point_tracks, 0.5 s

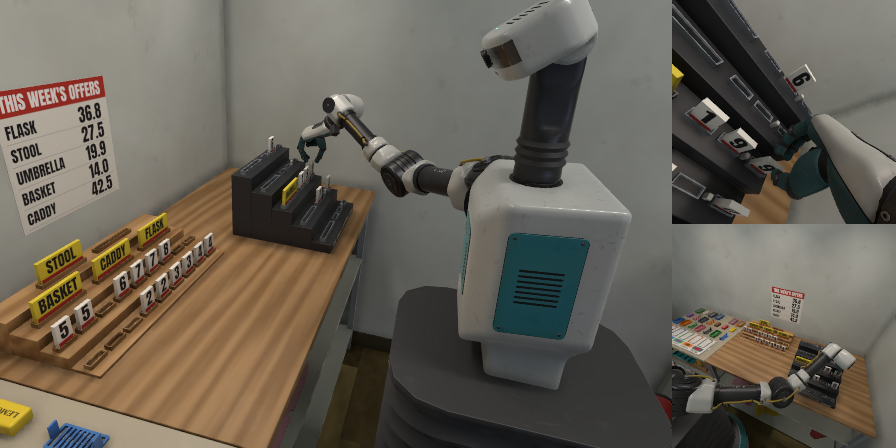R -80 -216 1409, -8 73 68, -97 -22 12, 19, tips 15 30 124, 24 64 125, 6 63 125, -10 42 59, -22 41 54. Base. Camera 619, 9 -89 -44
0: (312.3, 125.0, 1.328)
1: (316.4, 158.5, 1.407)
2: (305.2, 156.2, 1.411)
3: (0.015, 0.030, 0.124)
4: (0.024, 0.064, 0.125)
5: (0.006, 0.063, 0.125)
6: (-0.010, 0.042, 0.059)
7: (-0.022, 0.041, 0.054)
base: (0.000, 0.000, 0.000)

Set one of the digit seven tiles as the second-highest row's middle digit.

0: (293.4, 119.4, 1.240)
1: (300.6, 156.2, 1.315)
2: (288.5, 154.3, 1.321)
3: (0.015, 0.029, 0.124)
5: (0.006, 0.064, 0.125)
6: (-0.010, 0.041, 0.065)
7: (-0.022, 0.040, 0.058)
